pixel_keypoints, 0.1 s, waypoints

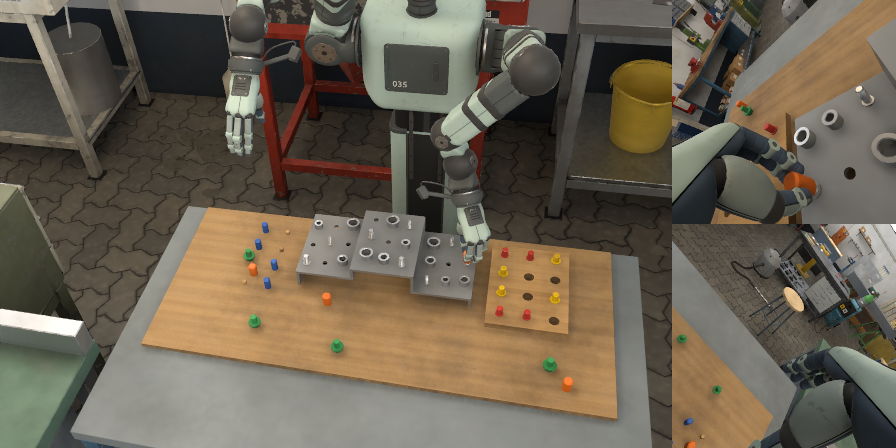R -156 -169 1381, 7 70 71, -23 70 -67, 81, tips 13 -10 103, 18 89 104, 3 90 105, -11 90 102. L 284 65 1566, 6 70 71, -29 -67 68, 11, tips 13 -25 105, 21 -47 106, 5 -49 106, -9 -35 50. Base. Camera 2103, -7 -70 -71

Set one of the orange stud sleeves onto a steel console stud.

R407287500 L633487502628540499632550504t500492498i499504498m500503499r500500500 B500500500
